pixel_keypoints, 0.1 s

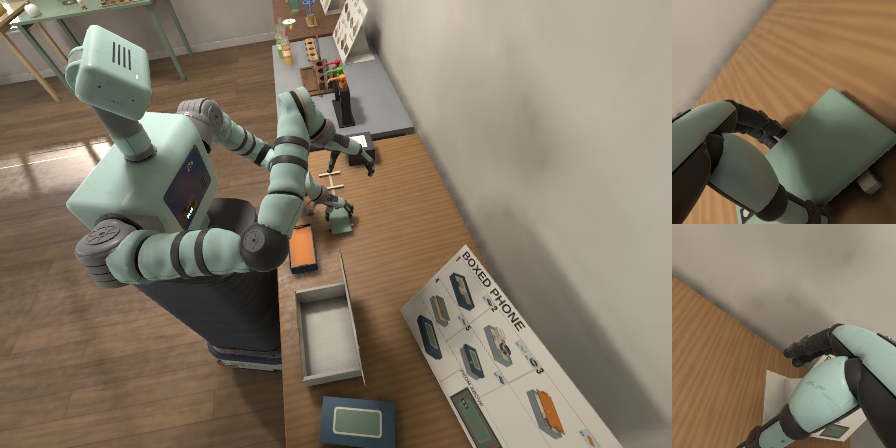R 34 -134 774, 9 60 79, 99 3 -13, 81, tips 13 -10 103, 18 89 104, 3 90 105. L 11 -27 1142, 9 60 79, -98 18 -2, 70, tips 13 3 104, 18 -81 106, 3 -79 105. Base. Camera 1692, -9 -60 -79

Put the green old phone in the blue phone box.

R510357500t500500500i500500500m500500500 L499454500492490500512485500t500490501i500506500m500502500 B500500500
